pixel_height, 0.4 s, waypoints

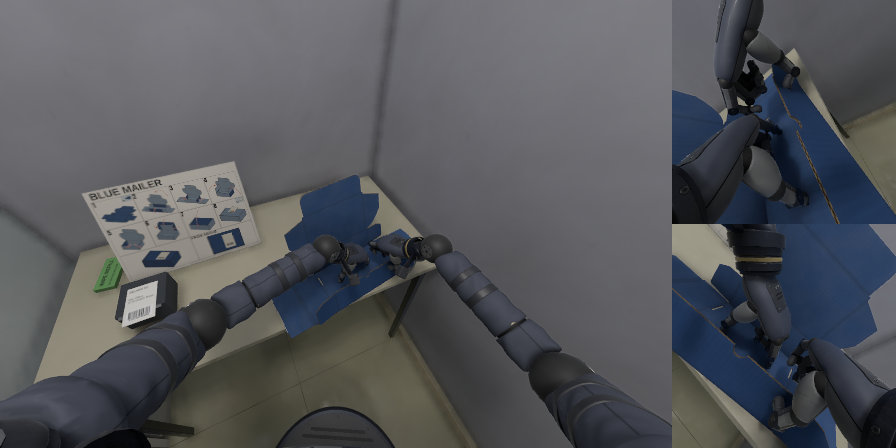R 148 650 450, -9 99 11, -67 -14 73, 32, tips 16 14 109, 16 79 108, 6 44 74, -10 40 66, -22 39 60. L 60 689 438, -4 100 6, -82 0 -57, 67, tips 18 9 123, 16 -102 125, 6 -44 75, -10 -40 66, -21 -39 60. Base. Camera 704, 0 73 69, 100 0 0

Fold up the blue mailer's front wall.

R391266074502499504499t501501499i500499500m500500500r500500500l500500499 L352272005498500501486t500499501i502510502m500500500r500500499l500500500 B501500500
